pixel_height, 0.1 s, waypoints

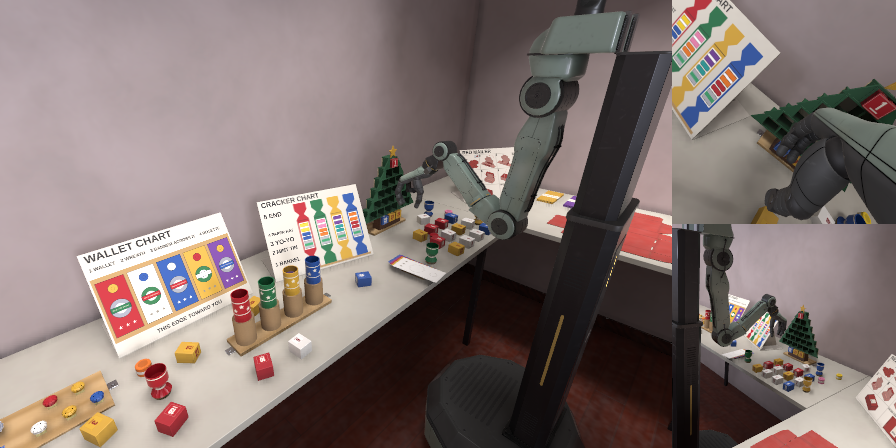R 294 536 1366, 0 100 0, -74 0 67, 50, tips 19 22 149, 31 91 150, 8 91 150, -13 48 79. Base. Camera 727, -1 42 91, 100 2 0

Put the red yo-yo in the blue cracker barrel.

R417203182500498499501t500499500m500500500r500500500 B500500500
